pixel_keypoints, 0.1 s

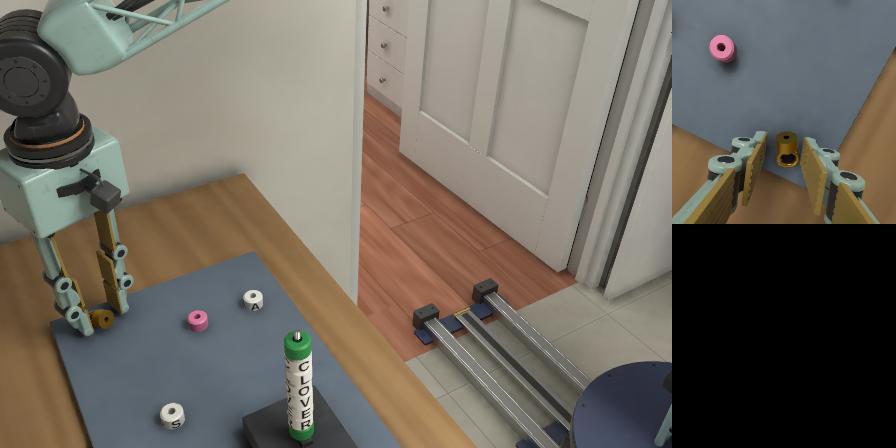R -311 105 911, 0 79 61, -66 46 -60, 42. Base. Camera 1526, 0 -79 -61

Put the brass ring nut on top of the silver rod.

R242510499269611486255624513 B500500500
